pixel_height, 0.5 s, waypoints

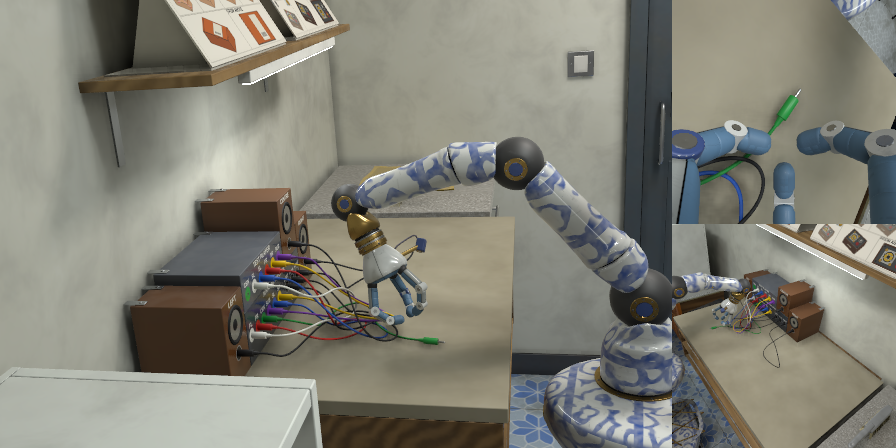R 91 637 1372, 39 86 -34, -23 -26 -94, 24, tips 0 -20 133, 18 10 133, -17 10 133. Base. Camera 687, -3 30 95, 100 8 0

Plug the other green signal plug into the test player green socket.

R415320043498499497501t500500500i500500500m500500500 B500500500
